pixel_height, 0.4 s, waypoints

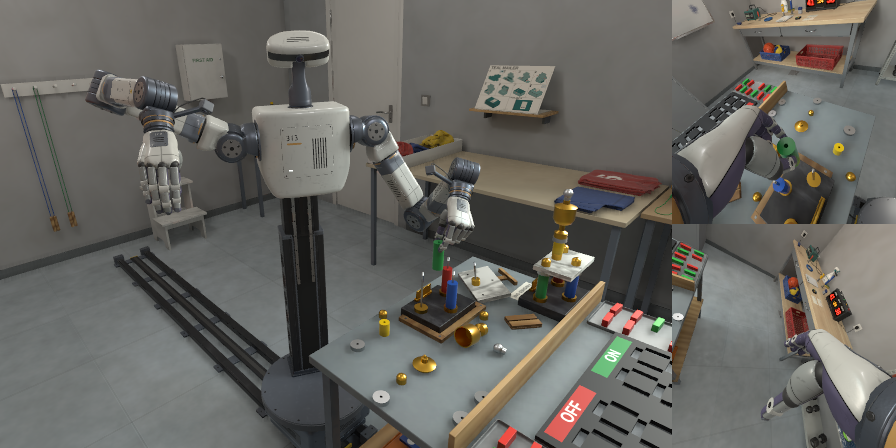R -344 286 854, 0 100 0, 26 0 -96, 96, tips 15 -12 123, 21 106 124, 4 106 125, -13 107 122, -28 104 102. L 268 517 1068, -40 92 -4, -8 1 100, 13, tips 15 -26 124, 16 -65 125, 6 -45 63, -10 -42 56, -22 -41 51. Base. Camera 775, -1 38 92, 100 3 0

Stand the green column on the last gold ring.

R175197489 L425243250501528501487t501487496i502513496m500500501r500500500l501500501 B500500500
